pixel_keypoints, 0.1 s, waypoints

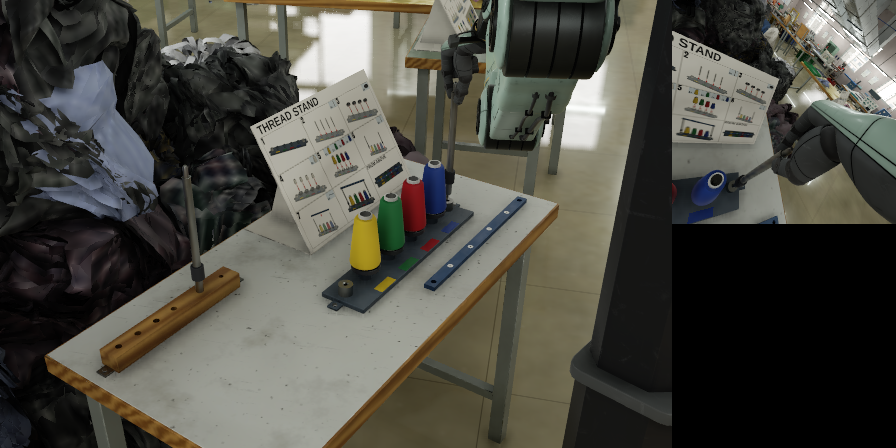R 258 -281 1712, 0 82 57, -34 -54 77, 2, tips 21 41 148, 23 70 150, 8 54 76, -14 52 67. Camera 1695, -1 -86 -51

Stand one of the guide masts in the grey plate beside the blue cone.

R622228502619310503615305500t502513496i502486495m500500500r500500500
